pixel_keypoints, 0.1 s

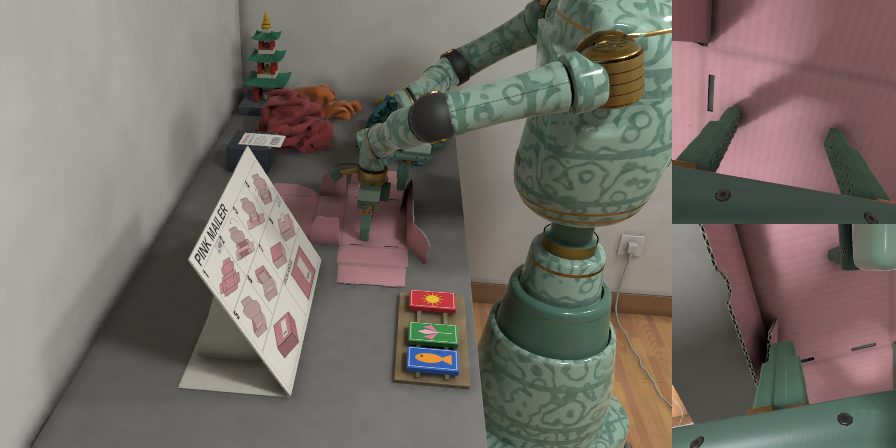R 157 -95 1735, -8 88 47, -99 -11 3, 0. L 70 4 1671, -8 86 51, 12 -50 86, 78. Base. Camera 1659, 2 -86 -50

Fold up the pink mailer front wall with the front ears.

R562362491570434490545432491 L534429491529489481527507501 B500500500
